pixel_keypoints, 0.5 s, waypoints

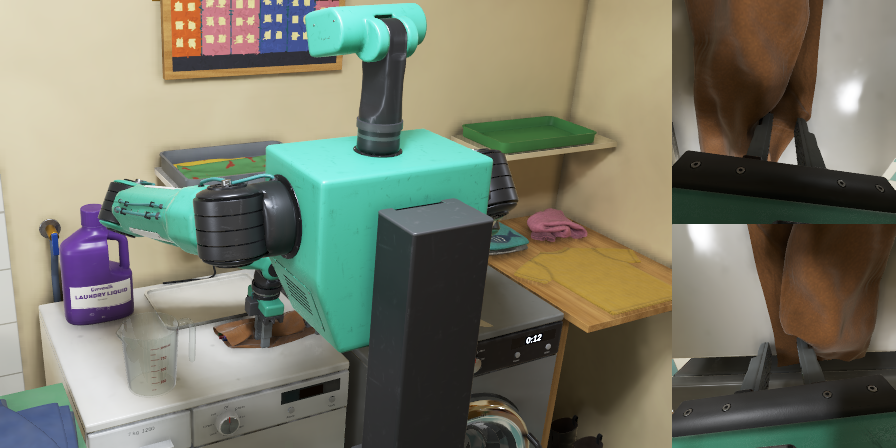R -53 249 1968, -7 92 39, -60 -35 72, 30. L -175 271 1904, -11 90 41, 46 42 -78, 26. Base. Camera 991, 5 -93 -38

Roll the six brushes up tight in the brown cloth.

R481590502 L428603502430677500422663500
